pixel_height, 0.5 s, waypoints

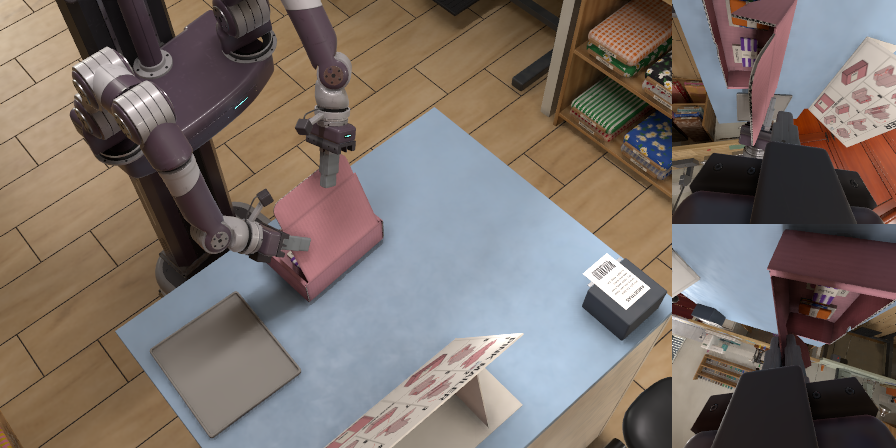R -172 1428 904, 70 66 28, -66 43 62, 9. L -107 1314 978, -12 84 -53, 69 -32 -65, 0. Base. Camera 1584, -6 83 55, 100 7 0

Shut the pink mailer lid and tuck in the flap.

R300242154500499501496 L323179260504504502530 B500500500
